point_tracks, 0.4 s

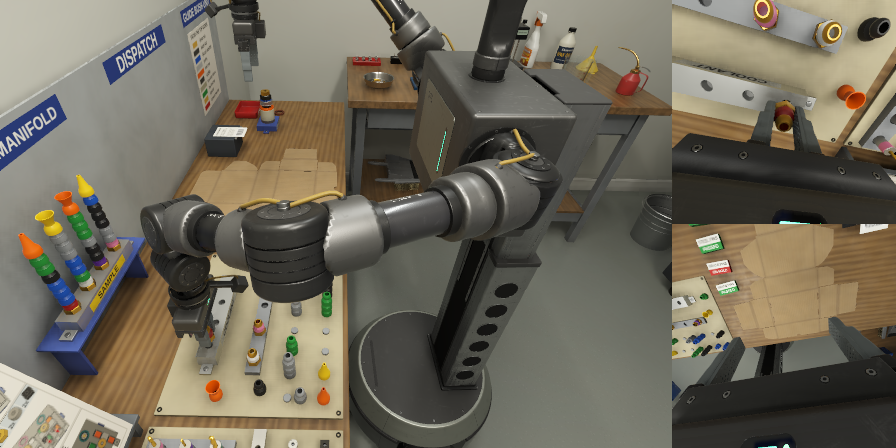R -222 -409 984, -2 76 65, -4 -65 76, 110. L -259 221 751, -2 76 65, 1 65 -76, 24. Base. Camera 726, 2 -76 -65
0: (244.3, 16.6, 0.906)
1: (247.1, 76.2, 0.935)
2: (253.7, 59.7, 1.033)
10: (192.2, 295.4, 0.673)
11: (203.3, 342.9, 0.735)
12: (208.7, 323.8, 0.768)
base: (0.000, 0.000, 0.000)

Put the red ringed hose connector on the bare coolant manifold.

0: (244.6, 16.3, 0.906)
1: (247.3, 76.0, 0.935)
2: (253.9, 59.5, 1.034)
10: (190.1, 296.0, 0.671)
11: (203.9, 341.8, 0.735)
12: (204.0, 326.6, 0.762)
